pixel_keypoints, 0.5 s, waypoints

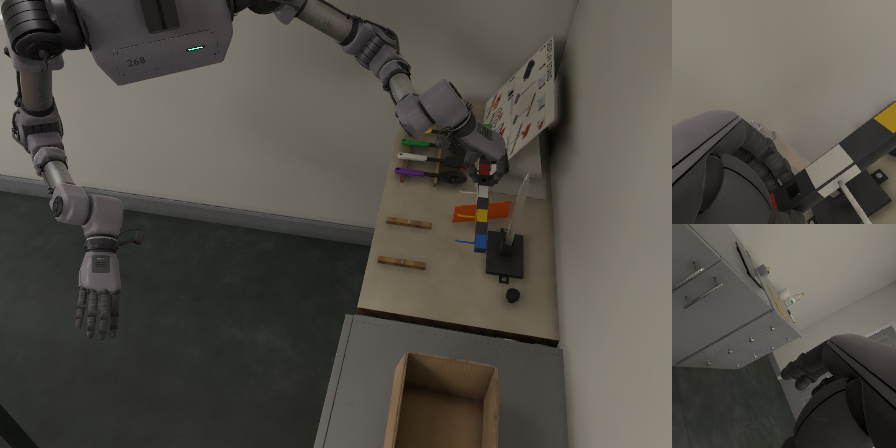R -484 198 1249, -22 93 30, 41 36 -84, 96, tips 15 -12 123, 26 105 124, 5 106 125, -16 106 122, -40 102 103. L 333 -103 1348, 7 67 74, -97 -11 20, 18, tips 15 -32 123, 22 -64 125, 5 -64 125, -12 -43 56, -28 -40 51. Base. Camera 1148, -1 -69 -72

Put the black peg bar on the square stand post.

R276562500267619500272660500 L695339463679405463690406466t505465482i498520493m500519491r500500500l500500500 B500500500
